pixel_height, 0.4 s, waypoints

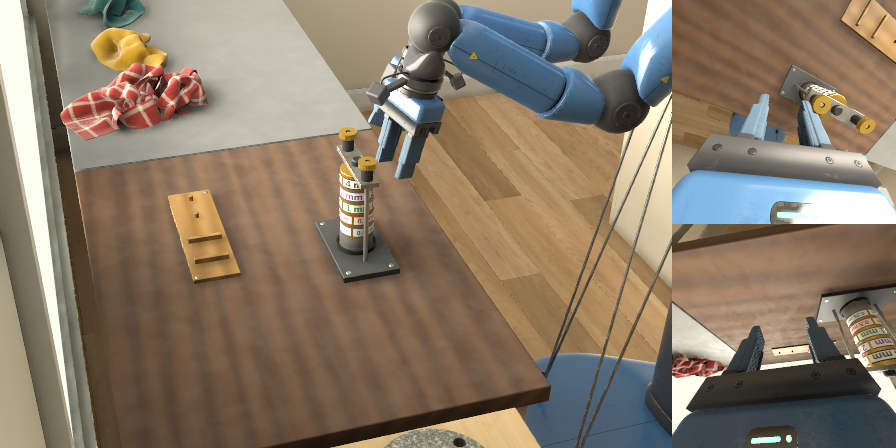R 91 895 1683, -43 89 -16, 34 0 -94, 60. L 93 794 1378, -22 97 -4, -53 -9 84, 42. Base. Camera 1028, 0 55 83, 100 0 0

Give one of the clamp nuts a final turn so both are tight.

R383126133500500500500 L412178223502474519500 B500500500
